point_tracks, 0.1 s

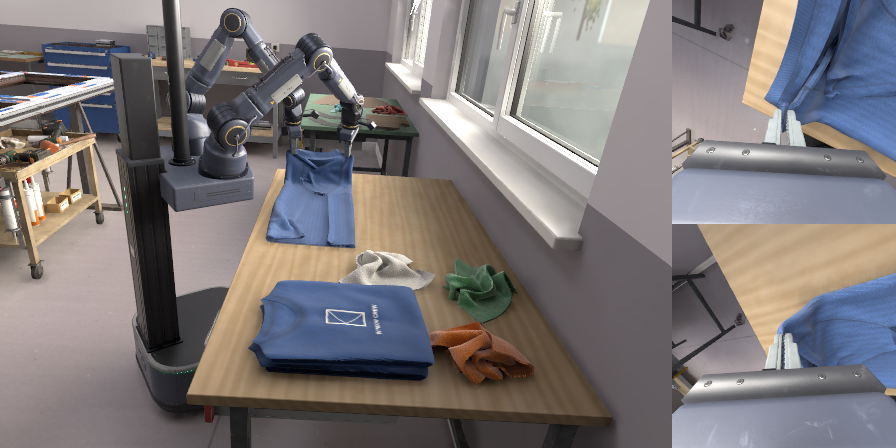R 45 -278 1826, -6 75 66, -29 62 -73, 3. L -169 -292 1823, -6 74 66, 23 66 -72, 7. Base. Camera 1421, 7 -91 -41
0: (348.7, 125.3, 1.747)
1: (347.2, 150.9, 1.835)
2: (345.7, 153.8, 1.818)
10: (292.1, 121.7, 1.743)
11: (292.7, 150.7, 1.813)
12: (291.6, 147.0, 1.833)
base: (0.000, 0.000, 0.000)

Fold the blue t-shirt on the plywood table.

0: (349.5, 125.7, 1.716)
1: (347.6, 150.7, 1.808)
2: (346.3, 153.6, 1.794)
10: (291.3, 122.1, 1.713)
11: (292.2, 150.7, 1.788)
12: (291.1, 146.6, 1.807)
